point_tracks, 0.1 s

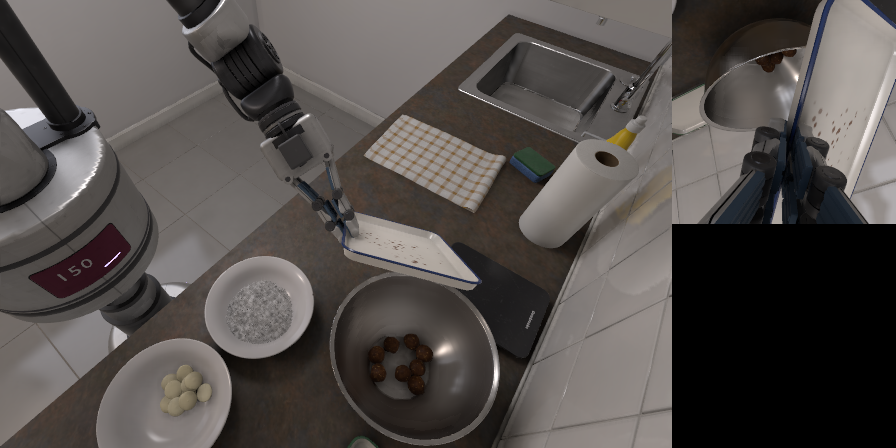R 13 2 507, 51 84 17, 86 -49 -16, 6. Camera 663, 4 -58 -81
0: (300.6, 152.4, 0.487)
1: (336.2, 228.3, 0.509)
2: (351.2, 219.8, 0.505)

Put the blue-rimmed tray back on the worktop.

0: (284.6, 156.1, 0.513)
1: (328.3, 220.1, 0.550)
2: (338.4, 212.9, 0.546)
